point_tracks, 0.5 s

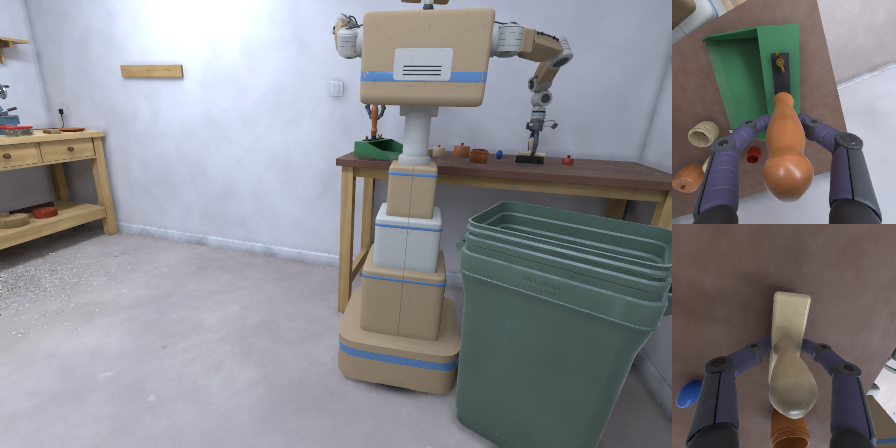R 900 -328 1681, -6 97 24, -25 22 -94, 29, tips 0 -21 145, 0 25 146. L 195 -537 1823, -4 94 34, -77 -24 59, 25, tips 0 22 146, 0 -20 146. Base. Camera 1116, 2 -95 -32
0: (535.3, 124.8, 1.652)
1: (529.0, 151.5, 1.704)
2: (531.6, 151.9, 1.658)
3: (0.000, -0.021, 0.145)
4: (0.000, 0.025, 0.146)
10: (375.8, 89.8, 1.782)
11: (370.2, 115.1, 1.836)
12: (377.7, 115.7, 1.809)
13: (0.000, 0.022, 0.146)
14: (0.000, -0.020, 0.146)
base: (0.000, 0.000, 0.000)

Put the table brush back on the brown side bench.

0: (534.9, 127.0, 1.655)
1: (529.0, 153.6, 1.700)
2: (530.8, 154.0, 1.668)
3: (0.000, 0.006, 0.132)
4: (0.000, -0.017, 0.125)
10: (375.6, 91.5, 1.784)
11: (371.3, 116.8, 1.833)
12: (376.3, 117.2, 1.815)
13: (0.000, -0.004, 0.135)
14: (0.000, 0.021, 0.119)
